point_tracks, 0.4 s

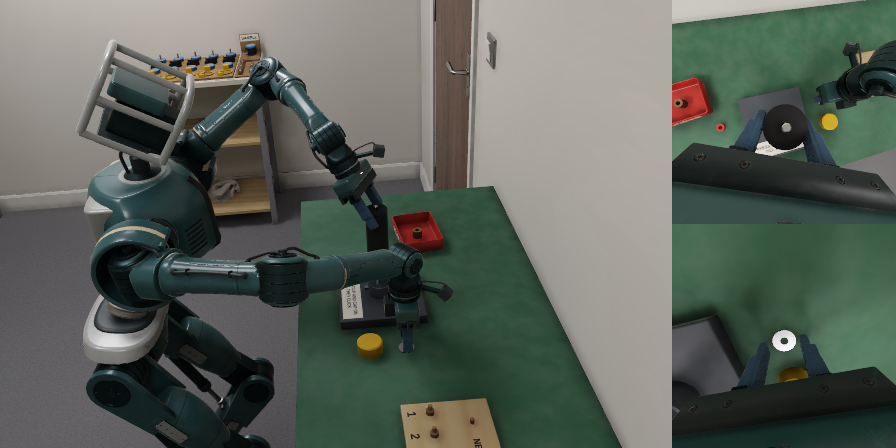R 154 251 1464, 8 85 52, 3 52 -86, 42. L 92 -16 1502, 52 81 27, -40 51 -76, 50. Base. Camera 1015, -8 -85 -52
0: (404.2, 294.1, 1.402)
1: (403.9, 328.6, 1.490)
2: (407.1, 347.5, 1.437)
10: (348.3, 171.4, 1.470)
11: (370.4, 223.8, 1.475)
12: (381.3, 208.2, 1.529)
base: (0.000, 0.000, 0.000)

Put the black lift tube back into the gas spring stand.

0: (404.3, 299.7, 1.410)
1: (404.0, 333.8, 1.498)
2: (407.3, 352.7, 1.445)
10: (348.4, 172.7, 1.472)
11: (371.3, 223.9, 1.481)
12: (380.6, 210.5, 1.527)
